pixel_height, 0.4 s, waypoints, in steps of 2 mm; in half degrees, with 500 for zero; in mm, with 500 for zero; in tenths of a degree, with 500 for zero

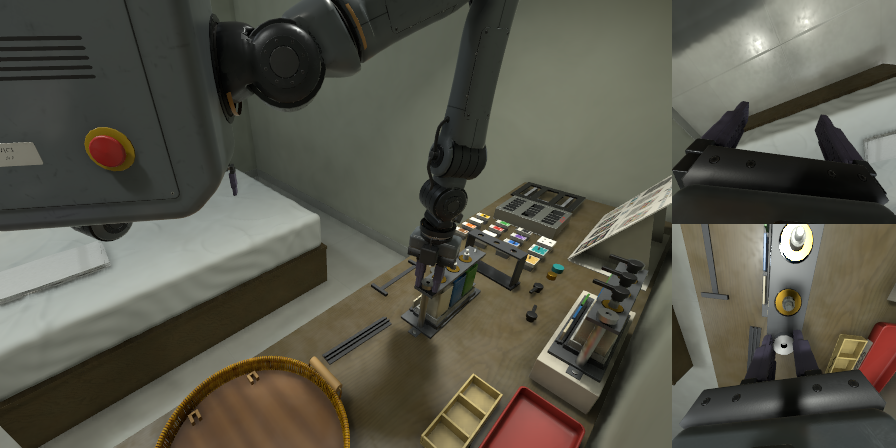R 200 477 549, 0 100 0, 85 0 -52, 27. L -376 419 916, 0 100 0, -99 0 -13, 94. Base. Camera 1423, -1 51 86, 100 1 0

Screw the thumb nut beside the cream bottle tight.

R427281473500596500473 L217191502
